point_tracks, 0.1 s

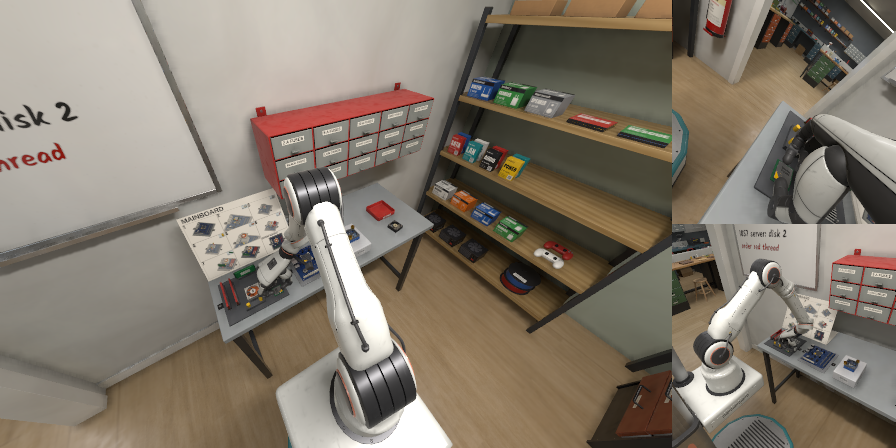R -249 285 953, -2 71 70, -84 36 -40, 13, tips 25 41 155, 25 89 157, 9 62 99, -14 57 88, -30 56 80. Base. Camera 880, 0 -72 -70
0: (271.4, 274.3, 0.869)
1: (280.1, 288.0, 0.959)
2: (272.7, 291.8, 0.946)
3: (0.025, 0.041, 0.155)
4: (0.025, 0.089, 0.157)
5: (0.009, 0.062, 0.099)
6: (-0.014, 0.057, 0.088)
7: (-0.030, 0.056, 0.080)
base: (0.000, 0.000, 0.000)

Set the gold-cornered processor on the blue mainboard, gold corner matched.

0: (271.4, 274.3, 0.869)
1: (278.6, 288.8, 0.957)
2: (274.1, 291.0, 0.949)
3: (0.025, 0.048, 0.153)
4: (0.026, 0.083, 0.154)
5: (0.009, 0.062, 0.095)
6: (-0.014, 0.058, 0.084)
7: (-0.029, 0.057, 0.077)
